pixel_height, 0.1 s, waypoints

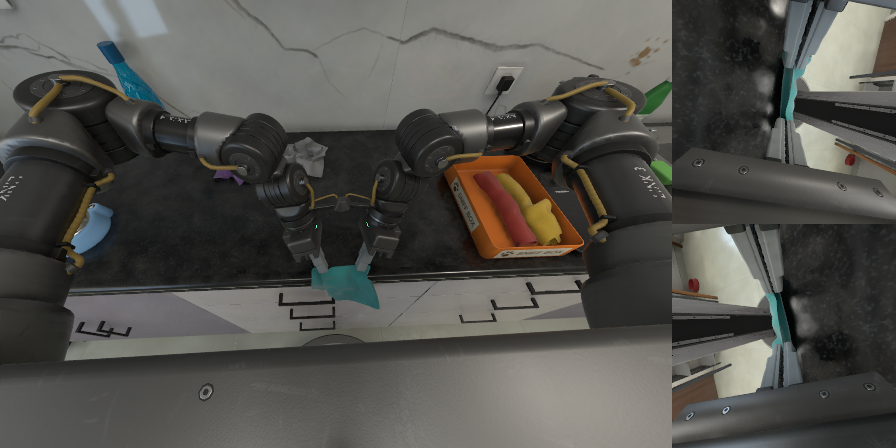R 59 477 210, -27 88 -38, -11 37 92, 3. L -31 477 205, 30 88 -36, -1 -37 -93, 2. Base. Head -3 56. Camera 521, 0 83 56, 100 0 0

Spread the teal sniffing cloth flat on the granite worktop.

R360254039497500500503 L321255039496500499498 B500500499 E499500
